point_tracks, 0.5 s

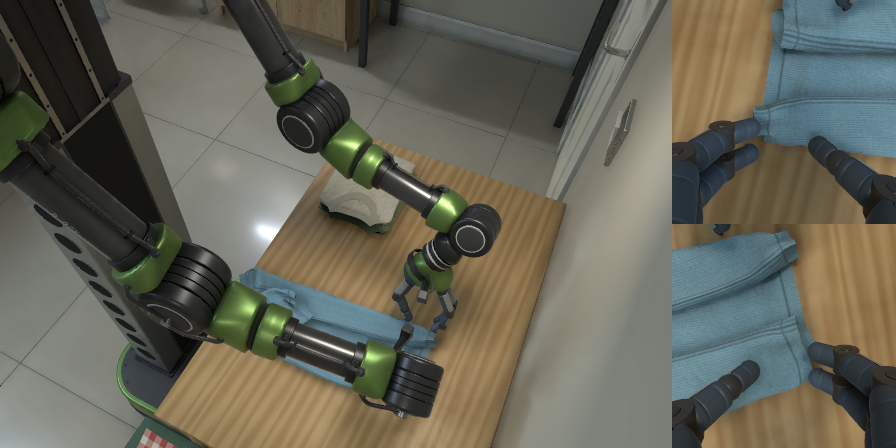R 111 282 995, 28 36 89, 84 35 -41, 38, tips 0 -28 145, 12 27 146, -12 27 147. L 169 184 1066, -1 84 54, -93 -20 30, 38, tips 0 28 146, 12 -27 146, -12 -27 147. Base. Camera 1805, -1 -59 -81
0: (382.4, 369.2, 0.888)
1: (382.1, 370.3, 1.007)
2: (410.2, 384.9, 0.983)
3: (0.000, -0.028, 0.145)
4: (0.012, 0.027, 0.146)
5: (-0.012, 0.027, 0.147)
10: (427.9, 268.2, 1.001)
11: (407.3, 313.4, 1.075)
12: (436.4, 321.0, 1.057)
13: (0.000, 0.028, 0.146)
14: (0.012, -0.027, 0.146)
15: (-0.012, -0.027, 0.147)
base: (0.000, 0.000, 0.000)

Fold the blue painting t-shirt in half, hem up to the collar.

0: (382.0, 371.5, 0.895)
1: (381.1, 372.4, 1.013)
2: (408.9, 386.9, 0.990)
4: (0.012, 0.026, 0.146)
10: (425.8, 272.1, 1.006)
11: (405.5, 316.8, 1.080)
12: (434.3, 324.4, 1.062)
